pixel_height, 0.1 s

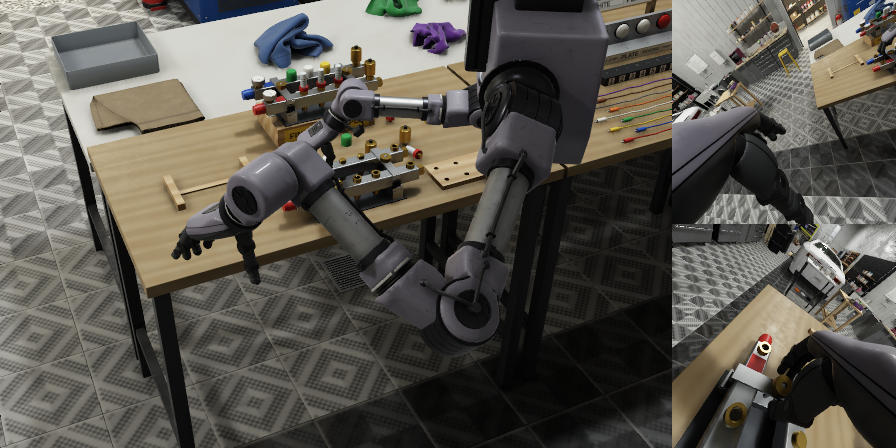R -59 1243 1805, 1 100 1, -96 2 -28, 37, tips 15 21 124, 23 73 125, 5 73 125, -11 40 66, -27 37 59. L -173 877 1040, 0 100 0, 76 0 -65, 96, tips 15 12 123, 26 -105 124, 5 -106 125, -16 -106 122, -40 -102 103. Base. Camera 1335, 0 61 79, 100 1 0

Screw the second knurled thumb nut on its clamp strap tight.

R314172095499448501495t500503500i500497500m500497500r500500500l500500500 L227260458t500500500
